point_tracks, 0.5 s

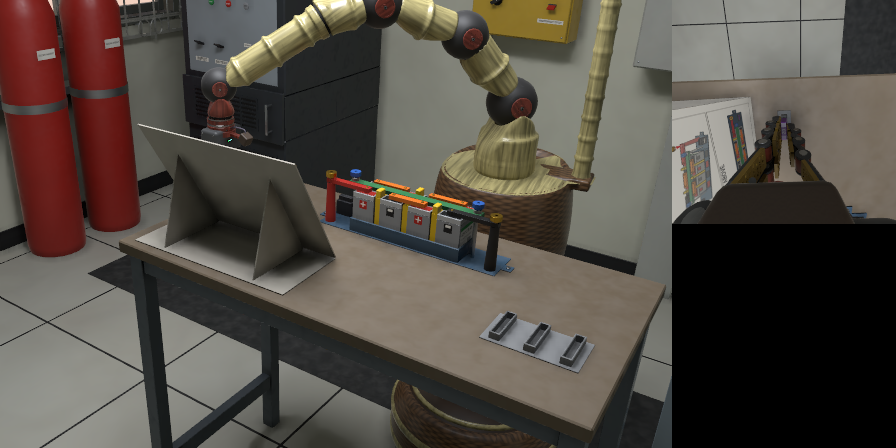R -277 -70 1728, -3 90 43, 56 -35 76, 8. Base. Camera 713, 2 -91 -42
0: (221.1, 148.9, 1.677)
1: (219.5, 196.5, 1.718)
2: (227.1, 193.0, 1.739)
base: (0.000, 0.000, 0.000)

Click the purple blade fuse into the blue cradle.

0: (223.4, 135.1, 1.662)
1: (222.8, 183.0, 1.706)
2: (228.0, 180.5, 1.722)
